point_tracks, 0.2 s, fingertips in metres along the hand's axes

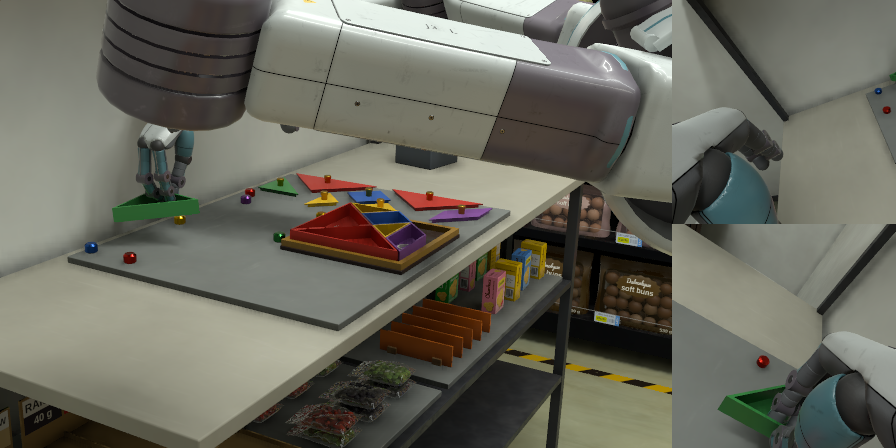R -302 -58 1690, -2 95 30, -59 23 -77, 0, tips 21 48 153, 33 65 155, 9 66 154. L -130 -134 1182, -1 95 30, 99 6 -16, 119, tips 22 14 152, 30 -130 154, 6 -130 154. Camera 549, 2 -96 -30
0: (165.3, 125.4, 1.655)
1: (171.3, 189.9, 1.698)
2: (163.2, 192.1, 1.683)
3 thumb: (0.021, 0.048, 0.153)
4 index: (0.033, 0.065, 0.155)
5 middle: (0.009, 0.066, 0.154)
10: (230.0, 19.5, 1.147)
11: (286.1, 118.8, 1.172)
12: (179.2, 114.2, 1.193)
13 thumb: (0.022, 0.014, 0.152)
14 index: (0.030, -0.130, 0.154)
15 middle: (0.006, -0.130, 0.154)

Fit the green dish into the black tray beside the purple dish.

0: (198.5, 118.3, 1.653)
1: (203.9, 183.5, 1.694)
2: (194.8, 185.2, 1.680)
3 thumb: (0.024, 0.068, 0.146)
4 index: (0.031, 0.054, 0.151)
5 middle: (0.008, 0.057, 0.149)
10: (231.6, 19.0, 1.147)
11: (287.4, 118.5, 1.172)
12: (180.5, 113.7, 1.193)
